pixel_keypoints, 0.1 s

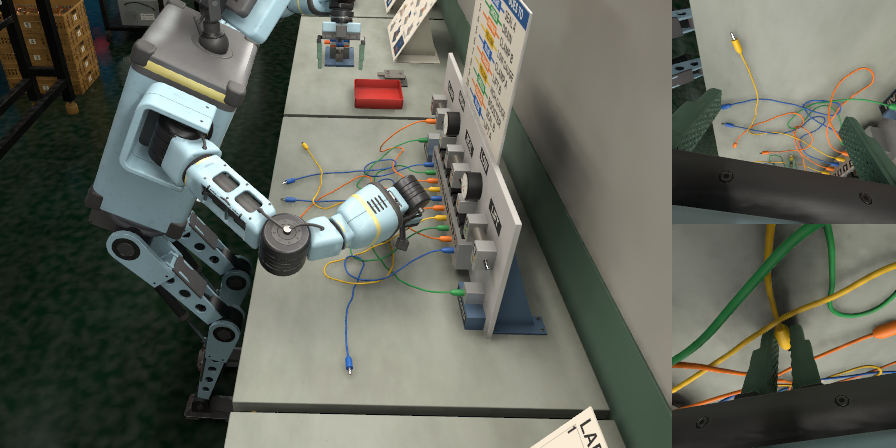R 124 22 1453, -17 40 90, -96 15 -25, 13. L 12 -473 1736, -3 96 29, 100 3 0, 110. Base. Camera 912, 2 -80 -60

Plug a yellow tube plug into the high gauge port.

R558469507549498506541500508 L505199500 B500500500
